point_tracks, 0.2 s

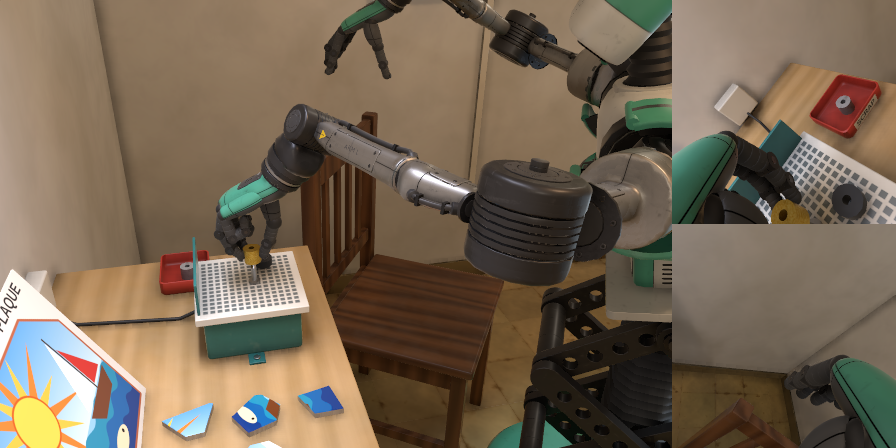R 42 -300 1203, 1 88 47, -93 -16 32, 96, tips 15 -12 123, 21 106 124, 4 106 125, -13 107 122, -28 104 102. L -124 37 908, 1 89 46, 98 8 -18, 16, tips 15 -30 124, 24 -60 125, 6 -61 126, -10 -43 56, -22 -42 51. Camera 593, -1 -88 -47
0: (357.1, 5.0, 1.147)
1: (385.1, 72.0, 1.184)
2: (329.0, 67.2, 1.222)
3: (0.015, -0.012, 0.123)
4: (0.021, 0.106, 0.124)
5: (0.004, 0.106, 0.125)
6: (-0.013, 0.107, 0.122)
7: (-0.028, 0.104, 0.102)
10: (244.6, 173.1, 0.852)
11: (262.6, 249.4, 0.905)
12: (239.4, 247.2, 0.911)
13: (0.015, -0.030, 0.124)
14: (0.024, -0.060, 0.125)
15: (0.006, -0.061, 0.126)
16: (-0.010, -0.043, 0.056)
17: (-0.022, -0.042, 0.051)

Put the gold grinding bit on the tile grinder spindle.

0: (357.2, 5.0, 1.147)
1: (385.1, 71.9, 1.184)
2: (329.0, 67.2, 1.222)
10: (245.4, 177.3, 0.854)
11: (258.4, 252.7, 0.908)
12: (244.9, 251.3, 0.912)
13: (0.016, -0.047, 0.119)
14: (0.022, -0.053, 0.123)
15: (0.006, -0.051, 0.121)
16: (-0.011, -0.043, 0.056)
17: (-0.021, -0.041, 0.051)
